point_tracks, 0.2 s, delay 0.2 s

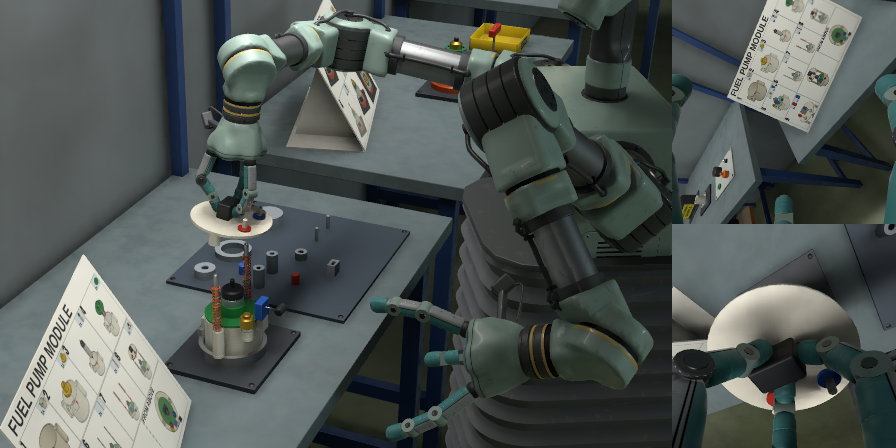R -172 -32 1822, -15 91 40, 98 7 20, 22, tips 0 -19 146, 16 10 145, -16 10 146. L 80 163 1291, -86 15 48, 49 2 87, 142, tips 0 82 147, 71 -41 147, -71 -41 147. Base. Camera 1062, 2 -89 -46
0: (237.5, 134.3, 1.774)
1: (216.2, 202.5, 1.818)
2: (241.9, 204.5, 1.826)
3: (0.000, -0.019, 0.146)
4: (0.016, 0.010, 0.145)
5: (-0.016, 0.010, 0.146)
10: (502.0, 354.4, 1.233)
11: (433.6, 358.2, 1.361)
12: (372.2, 370.6, 1.220)
13: (0.000, 0.082, 0.147)
14: (0.071, -0.041, 0.147)
15: (-0.071, -0.041, 0.147)
base: (0.000, 0.000, 0.000)

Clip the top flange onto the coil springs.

0: (226.7, 153.2, 1.755)
1: (218.4, 223.0, 1.803)
2: (235.5, 222.5, 1.807)
3: (0.000, 0.006, 0.131)
4: (-0.012, -0.004, 0.126)
5: (0.014, -0.010, 0.122)
10: (502.4, 354.5, 1.233)
11: (434.0, 358.3, 1.361)
12: (372.5, 370.6, 1.220)
